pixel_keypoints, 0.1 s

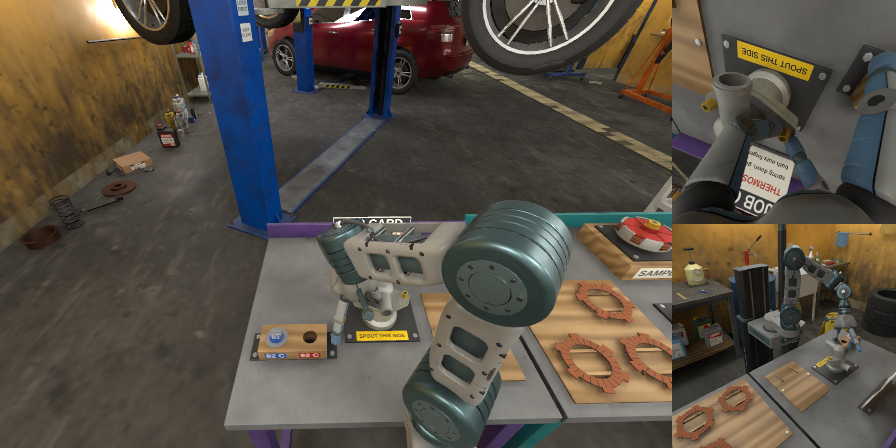R 56 172 745, 18 53 83, -88 -29 37, 12, tips 0 -16 157, 124 0 138, 0 15 158, -124 0 138. Base. Camera 1557, 0 -79 -61

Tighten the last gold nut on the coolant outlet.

R512568514524605503519598501t500514492i495500505m500482488r506500505 B500500500
